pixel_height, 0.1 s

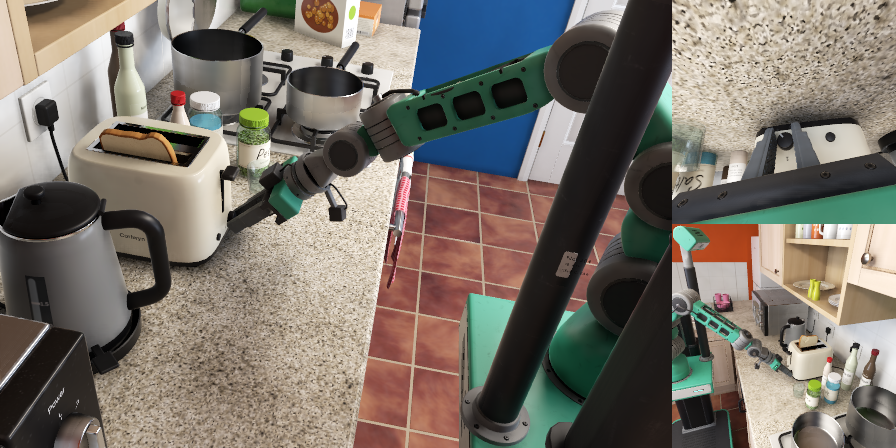R -109 627 863, -68 71 18, -16 10 -98, 23. Camera 661, 6 58 81, 99 -10 0

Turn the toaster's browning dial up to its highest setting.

R238217035478501505494
